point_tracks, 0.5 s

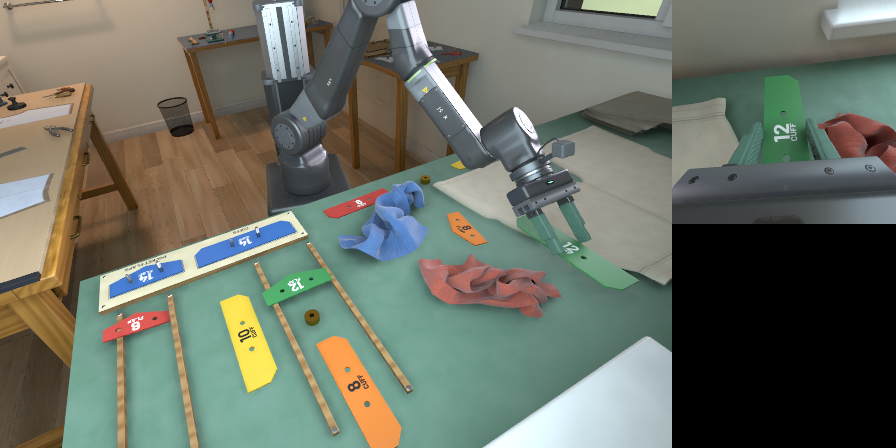R 411 31 633, 37 90 -20, -91 31 -28, 54. Base. Camera 1302, -8 -79 -61
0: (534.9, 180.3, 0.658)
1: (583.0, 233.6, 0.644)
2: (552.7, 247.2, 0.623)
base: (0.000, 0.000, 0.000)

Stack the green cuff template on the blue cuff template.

0: (489.5, 158.4, 0.661)
1: (525.6, 217.8, 0.634)
2: (489.8, 223.3, 0.629)
